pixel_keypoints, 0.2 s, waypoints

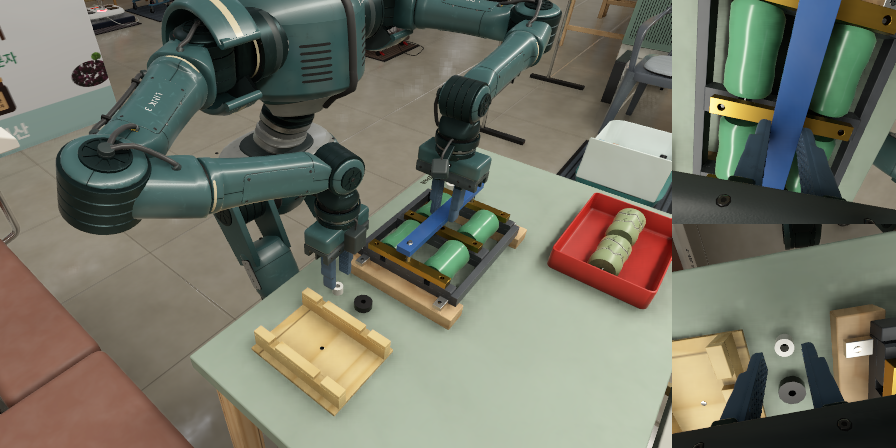R 3 85 785, 0 78 62, 60 -50 63, 34. L 194 -25 824, 1 78 62, -76 -40 51, 25. Base. Camera 600, -1 -78 -62

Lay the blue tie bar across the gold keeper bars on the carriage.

R501490500 L617393503597474501616486505 B500500500
